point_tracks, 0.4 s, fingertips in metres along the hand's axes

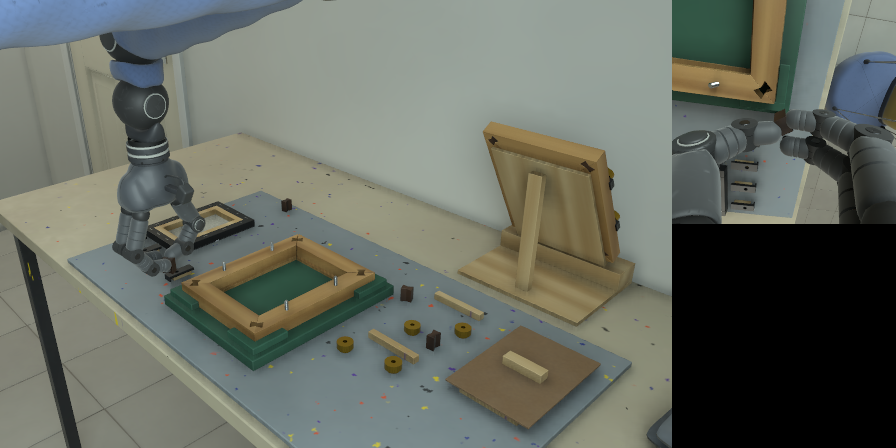R -270 63 1075, 2 90 44, -68 34 -65, 0, tips 0 -14 158, 15 10 160, -15 7 158. Base. Camera 614, -1 -90 -44
0: (153.9, 193.6, 1.022)
1: (169.5, 260.7, 1.082)
2: (158.9, 265.4, 1.069)
3 thumb: (0.000, -0.014, 0.158)
4 index: (0.015, 0.010, 0.160)
5 middle: (-0.015, 0.007, 0.158)
base: (0.000, 0.000, 0.000)

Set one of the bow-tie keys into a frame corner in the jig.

0: (208.8, 213.9, 0.954)
1: (221.7, 284.2, 1.014)
2: (212.0, 290.0, 0.999)
3 thumb: (0.000, -0.011, 0.156)
4 index: (0.015, 0.005, 0.158)
base: (0.000, 0.000, 0.001)
